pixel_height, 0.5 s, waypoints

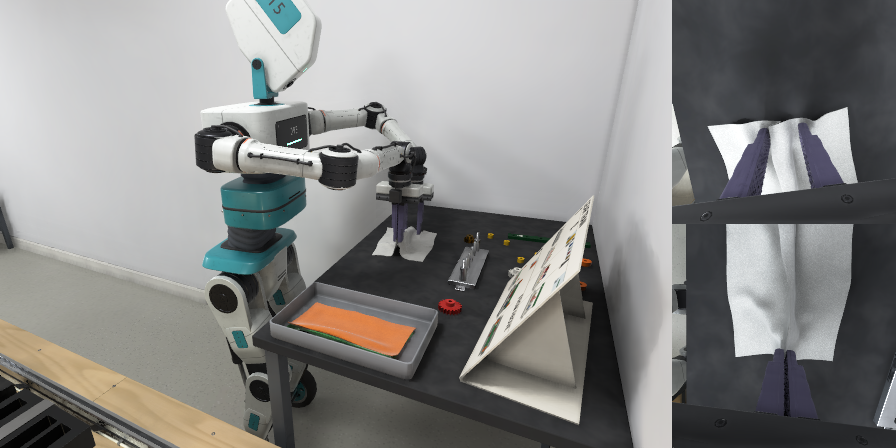R 176 476 1144, 0 100 0, 89 0 -46, 2. L 251 525 1327, 0 100 1, 92 0 -39, 38. Base. Camera 538, -1 35 94, 100 3 0

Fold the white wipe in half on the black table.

R397237059500500500499 L411229012499500500513 B500500500
